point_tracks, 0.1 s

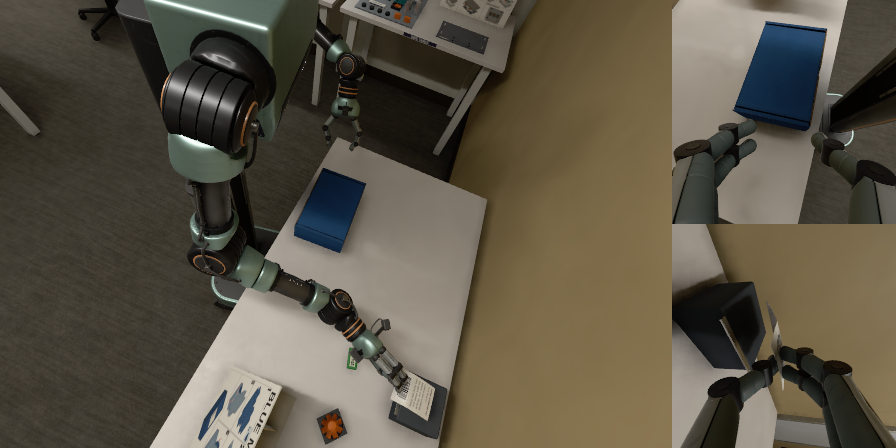R 151 380 750, 66 74 -15, 24 -39 -89, 0, tips 0 -10 146, 12 2 145, -12 3 145. L 16 -270 1055, -13 87 47, -99 -16 2, 59, tips 0 39 145, 12 -38 147, -12 -38 146. Base. Camera 1753, 14 -49 -86
0: (364.6, 342.2, 0.767)
1: (396.6, 382.0, 0.758)
2: (400.1, 382.4, 0.741)
3: (0.000, -0.010, 0.146)
4: (0.012, 0.002, 0.145)
5: (-0.012, 0.003, 0.145)
10: (345.0, 105.2, 0.999)
11: (328.2, 140.9, 1.056)
12: (351.5, 144.5, 1.054)
13: (0.000, 0.039, 0.145)
14: (0.012, -0.038, 0.147)
15: (-0.012, -0.038, 0.146)
base: (0.000, 0.000, 0.000)

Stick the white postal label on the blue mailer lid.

0: (361.9, 325.2, 0.760)
1: (388.8, 369.0, 0.751)
2: (392.6, 369.5, 0.733)
3: (0.000, 0.001, 0.142)
4: (0.012, -0.004, 0.142)
5: (-0.012, -0.003, 0.142)
10: (344.8, 104.8, 0.999)
11: (327.9, 140.5, 1.056)
12: (351.4, 144.1, 1.054)
